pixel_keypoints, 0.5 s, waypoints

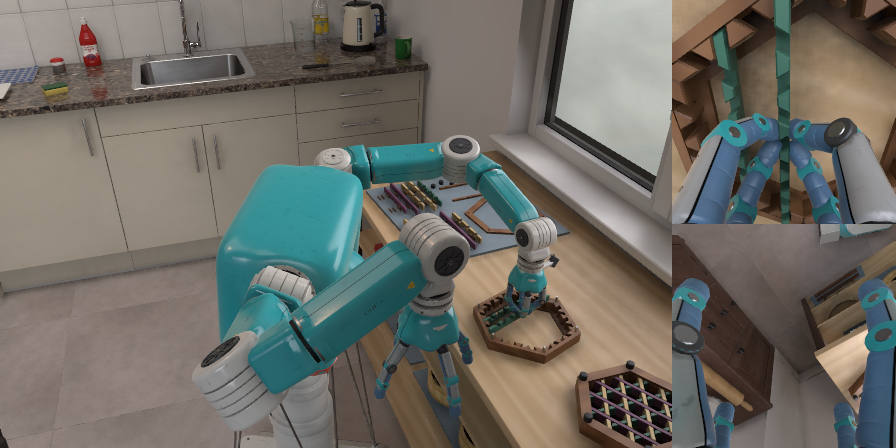R 127 213 870, 3 86 51, 90 -24 36, 126, tips 0 -73 123, 72 0 123, 0 72 123, -72 0 123. L 446 206 1467, 2 86 52, 98 8 -17, 9, tips 0 11 122, 11 0 123, 0 -11 123, -12 0 123. Base. Camera 974, -3 -86 -51

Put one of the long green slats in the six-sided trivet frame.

R592622500t500500500m500500500 L691571505687633505679631504t500489494i483500490m500519489r517500490 B500500500
